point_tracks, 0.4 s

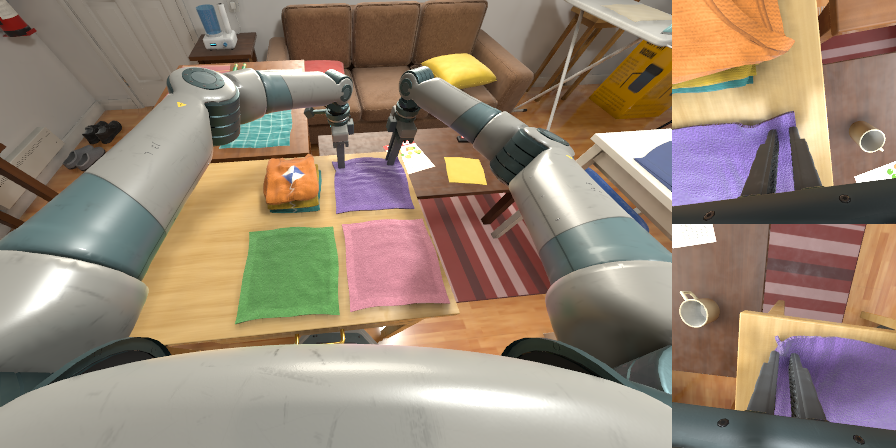R 197 -235 817, -7 54 84, 8 84 -54, 14. L 19 -222 809, 7 53 85, -8 -84 53, 16. Base. Head 0 57. Camera 1340, 0 -54 -84
0: (399.2, 129.3, 0.716)
1: (388.1, 155.5, 0.826)
2: (390.1, 161.9, 0.807)
10: (338.2, 132.7, 0.707)
11: (339.7, 158.2, 0.818)
12: (340.6, 165.0, 0.799)
base: (0.000, 0.000, 0.000)
head: (0.001, 1.001)

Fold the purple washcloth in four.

0: (399.2, 130.5, 0.718)
1: (388.3, 157.1, 0.826)
2: (389.9, 162.3, 0.811)
10: (338.6, 134.0, 0.708)
11: (340.2, 160.7, 0.815)
12: (340.7, 164.8, 0.804)
head: (0.001, 0.998)
